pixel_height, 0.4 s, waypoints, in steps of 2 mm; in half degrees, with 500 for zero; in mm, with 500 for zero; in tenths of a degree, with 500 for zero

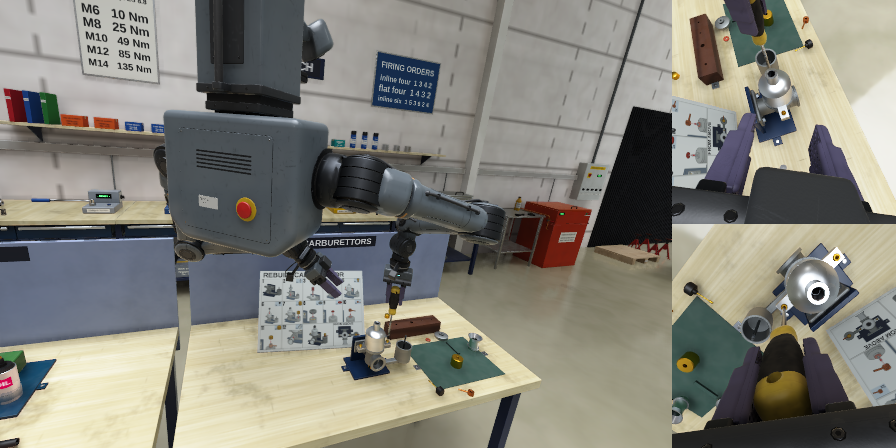R 254 541 982, 0 100 0, -97 0 24, 35. L 44 475 916, 72 69 9, -9 23 -97, 50. Base. Camera 841, 2 27 96, 100 -9 0

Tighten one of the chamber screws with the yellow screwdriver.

R393299150499395500465 L336286183 B500500500
